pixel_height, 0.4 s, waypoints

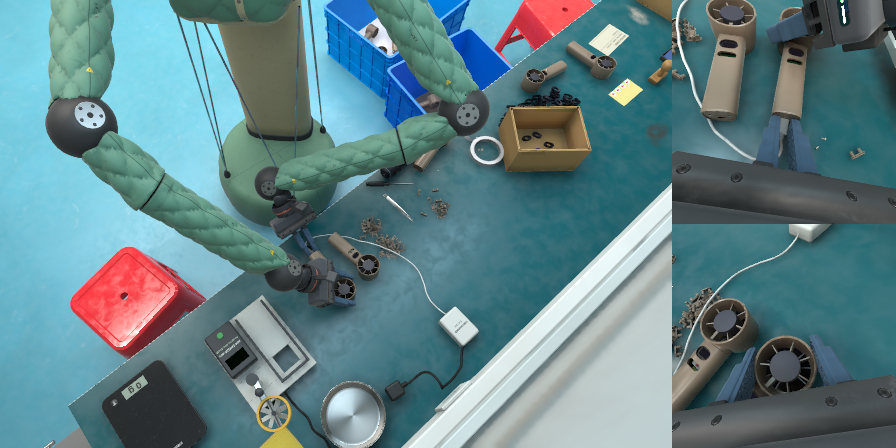R 26 1182 339, 73 68 -1, 4 -5 -100, 59. L -78 1201 457, 45 63 -63, -81 0 -59, 11. Camera 1221, -1 91 41, 100 1 0

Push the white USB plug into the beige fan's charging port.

R348288037500500499490 L310250020499500499489
